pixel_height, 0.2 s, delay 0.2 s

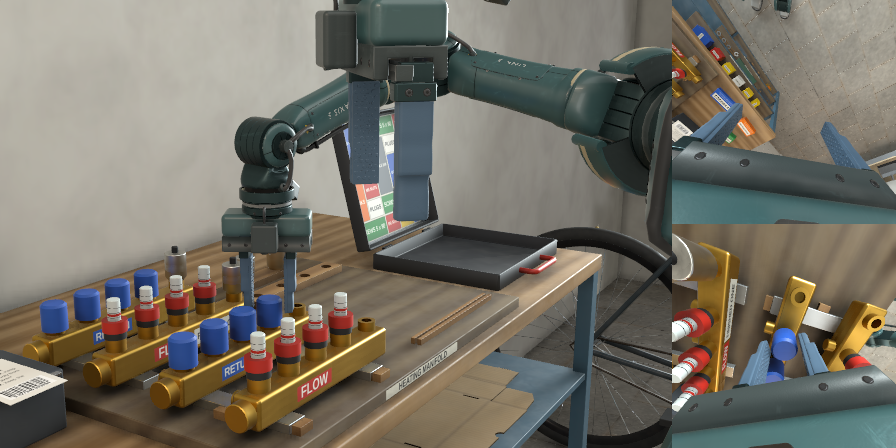R -88 379 1131, 0 100 0, 100 0 -4, 41. L 33 118 607, 0 100 0, 20 0 -98, 110. Base. Camera 480, 0 24 97, 100 0 0

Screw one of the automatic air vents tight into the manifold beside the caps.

R268277131500482500507 L384181362
